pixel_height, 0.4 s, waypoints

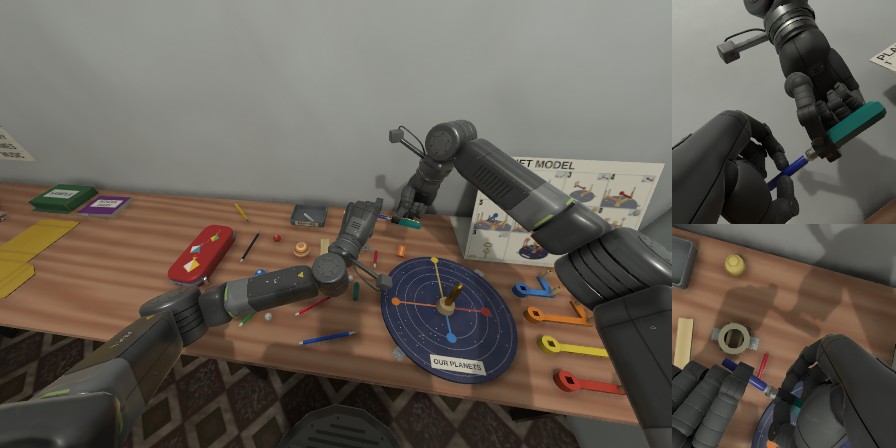R 141 399 407, -46 75 -48, 27 63 73, 4, tips 17 33 107, 18 59 109, 7 45 63, -10 43 56, -21 42 51. L 99 397 439, 40 49 78, -24 87 -43, 0, tips 17 -35 107, 19 -55 109, 6 -45 62, -10 -43 56, -22 -42 51. Head 9 38. Camera 554, -1 70 71, 100 2 0

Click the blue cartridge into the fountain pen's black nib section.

R393222156500500500496t502524483i506476481m500500500r500500500l500500500 L375213157500500500511t500507500i498489499m500501507r500501504l500502503
